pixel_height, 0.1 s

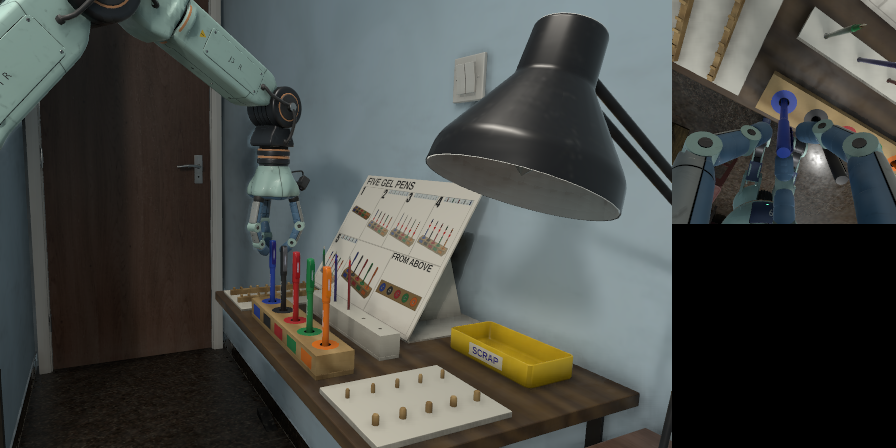R -114 168 927, -1 100 0, 44 0 -90, 25, tips 0 -21 146, 18 10 146, -18 10 147. Base. Camera 309, 0 13 99, 100 -2 0

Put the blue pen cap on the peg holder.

R272245142500500500490t500505500i496498500m504497500
